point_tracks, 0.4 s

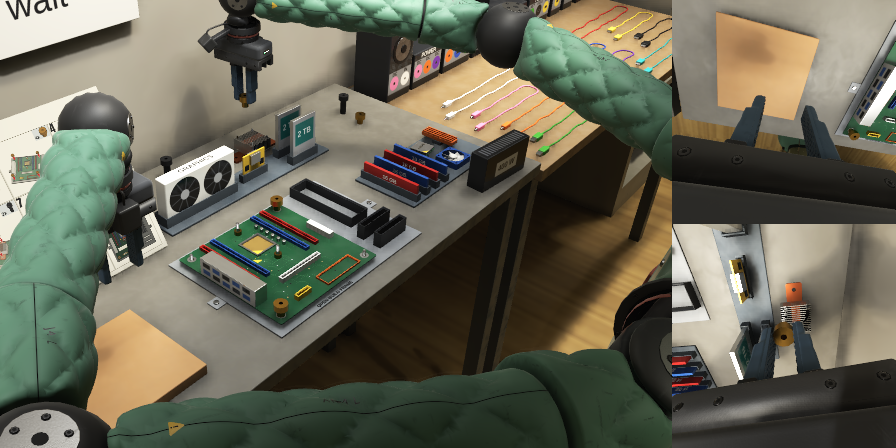R -184 -260 1536, -3 82 58, -84 -33 42, 21. L -295 56 1037, -3 82 57, 65 -42 64, 42. Camera 823, 3 -82 -57
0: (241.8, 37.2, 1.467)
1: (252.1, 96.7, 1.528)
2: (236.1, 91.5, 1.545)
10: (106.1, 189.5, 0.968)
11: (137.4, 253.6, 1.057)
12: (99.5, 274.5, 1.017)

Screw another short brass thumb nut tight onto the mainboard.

0: (217.8, 43.9, 1.381)
1: (226.2, 104.2, 1.449)
2: (215.7, 103.8, 1.449)
10: (105.8, 189.8, 0.968)
11: (137.2, 253.8, 1.057)
12: (99.3, 274.7, 1.017)
